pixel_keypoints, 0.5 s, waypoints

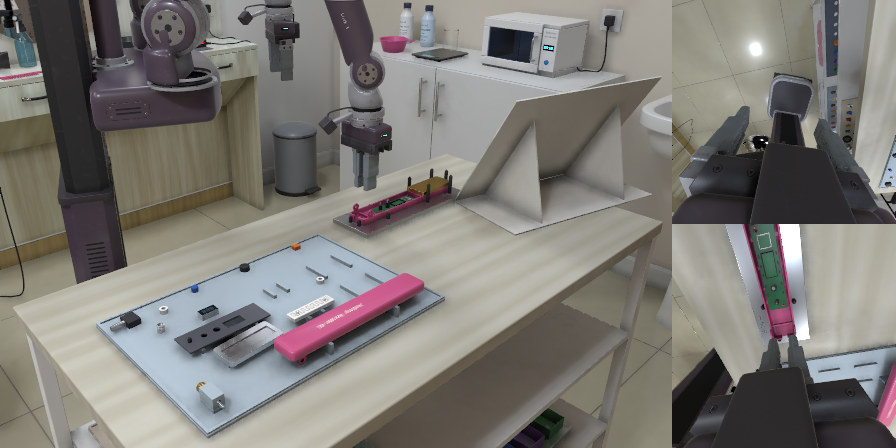R 59 -84 1270, 0 90 43, 67 32 -67, 15. L -135 -377 1560, 0 90 43, 34 41 -85, 94. Base. Camera 572, 0 -90 -43

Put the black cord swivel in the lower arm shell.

R452383393448472399460481398 L443195500451278500439264500 B500500500
